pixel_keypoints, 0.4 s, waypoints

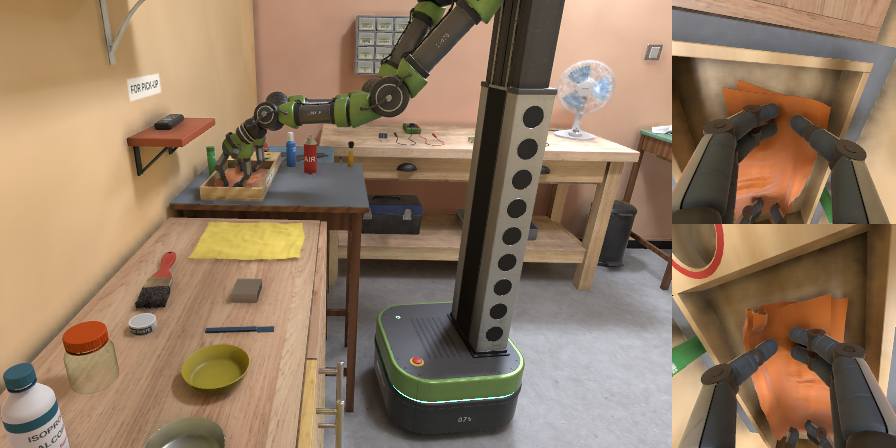R -298 -187 1509, -22 89 40, 96 28 -8, 13, tips 0 -15 145, 12 14 147, -12 14 146. L -313 -121 1348, -26 89 37, -96 -25 -9, 12, tips 0 15 145, 12 -14 146, -12 -14 146. Base. Camera 1280, 2 -92 -38

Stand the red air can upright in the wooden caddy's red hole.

R417339485406390486418395485t500500500i500500500m500500500 L399353483385409483398414484t500500500i500500500 B500500500
